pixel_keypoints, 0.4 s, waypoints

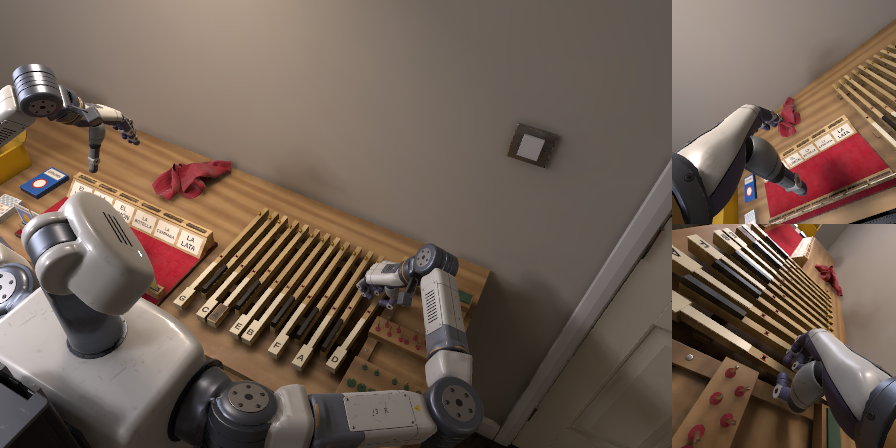R 96 187 1251, -8 71 70, -85 -41 32, 6, tips 17 32 106, 18 62 108, 6 44 74, -10 40 66, -22 39 59. L -474 -152 1119, -6 72 70, -46 60 -66, 96, tips 15 12 123, 21 -106 124, 4 -106 125, -13 -107 122, -28 -104 102. Base. Camera 1031, 6 -71 -70

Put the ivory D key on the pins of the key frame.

R546567501542618502535613500t500502500i500498500m500500500r500500501l500500500 L265320500 B500500500
